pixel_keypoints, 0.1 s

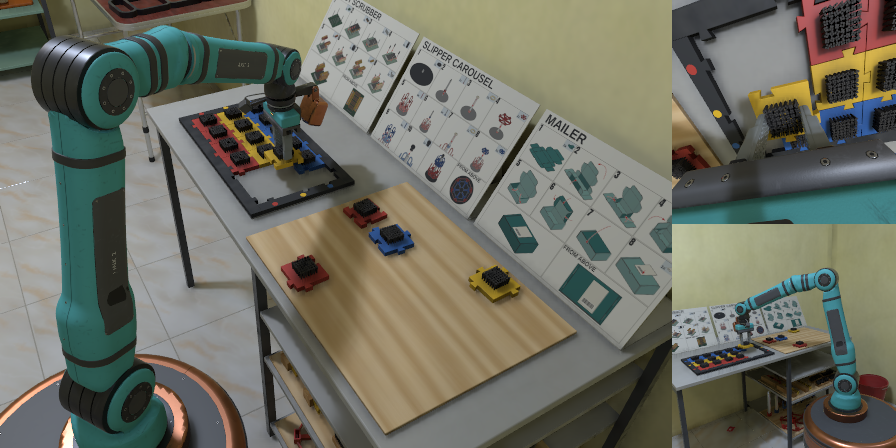R -131 -184 1508, -1 77 63, -48 -56 67, 41. Camera 893, 2 -77 -63

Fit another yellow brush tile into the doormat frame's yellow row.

R439333515447404516437389512
